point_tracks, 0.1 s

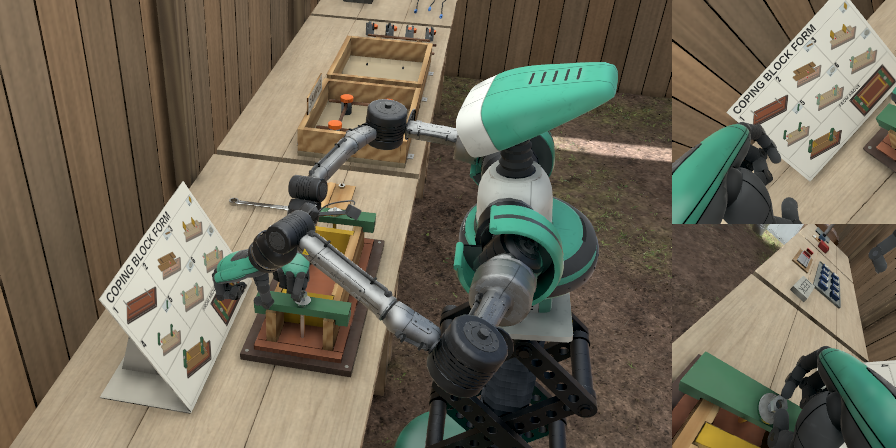R -74 147 1562, -3 83 56, -26 54 -80, 5, tips 17 32 107, 19 59 108, 6 45 62, -10 43 56, -22 42 51. L -163 138 1340, -2 83 56, 90 26 -35, 25, tips 16 -19 106, 17 -75 108, 6 -43 74, -9 -40 66, -21 -39 59. Base. Camera 1148, 3 -83 -56
0: (299.0, 247.2, 1.494)
1: (300.8, 290.3, 1.572)
2: (297.2, 297.8, 1.552)
3: (0.017, 0.032, 0.107)
4: (0.019, 0.059, 0.108)
5: (0.006, 0.045, 0.062)
6: (-0.010, 0.043, 0.056)
7: (-0.022, 0.042, 0.051)
10: (239.7, 246.1, 1.273)
11: (254.1, 304.6, 1.332)
12: (232.2, 297.0, 1.348)
13: (0.016, -0.019, 0.106)
14: (0.017, -0.075, 0.108)
15: (0.006, -0.043, 0.074)
16: (-0.009, -0.040, 0.066)
17: (-0.021, -0.039, 0.059)
base: (0.000, 0.000, 0.000)

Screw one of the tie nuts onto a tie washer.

0: (299.2, 250.0, 1.499)
1: (300.5, 293.6, 1.574)
2: (297.7, 299.5, 1.558)
3: (0.017, 0.038, 0.104)
4: (0.020, 0.052, 0.104)
5: (0.006, 0.045, 0.063)
6: (-0.010, 0.044, 0.056)
10: (239.9, 246.0, 1.273)
11: (254.2, 304.5, 1.332)
12: (232.3, 296.9, 1.348)
16: (-0.010, -0.040, 0.065)
